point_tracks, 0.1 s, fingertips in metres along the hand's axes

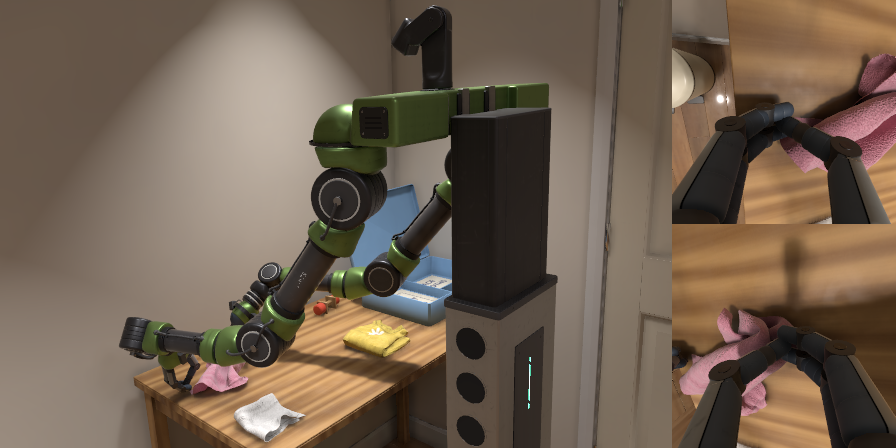R -286 368 1699, -25 95 16, 69 6 73, 0, tips 0 -2 141, 12 2 145, -12 1 145. L -394 421 1551, 10 85 52, 69 -44 57, 0, tips 0 1 139, 12 1 144, -12 1 144. Base. Camera 782, -5 -97 -24
0: (245.0, 312.2, 1.679)
1: (232.7, 351.3, 1.692)
2: (238.3, 350.7, 1.706)
3 thumb: (0.000, -0.002, 0.141)
4 index: (0.012, 0.002, 0.145)
5 middle: (-0.012, 0.001, 0.145)
10: (173.5, 349.8, 1.488)
11: (187.9, 381.2, 1.556)
12: (181.5, 385.7, 1.545)
13 thumb: (0.000, 0.001, 0.139)
14 index: (0.012, 0.001, 0.144)
15 middle: (-0.012, 0.001, 0.144)
base: (0.000, 0.000, 0.000)

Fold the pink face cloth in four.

0: (246.0, 317.2, 1.685)
1: (233.7, 356.2, 1.697)
2: (239.3, 355.4, 1.712)
3 thumb: (0.000, 0.022, 0.124)
4 index: (0.012, -0.019, 0.132)
5 middle: (-0.012, -0.020, 0.132)
10: (177.0, 352.1, 1.493)
11: (191.2, 383.2, 1.561)
12: (184.8, 387.8, 1.550)
13 thumb: (0.000, 0.009, 0.143)
14 index: (0.012, -0.004, 0.147)
15 middle: (-0.012, -0.004, 0.147)
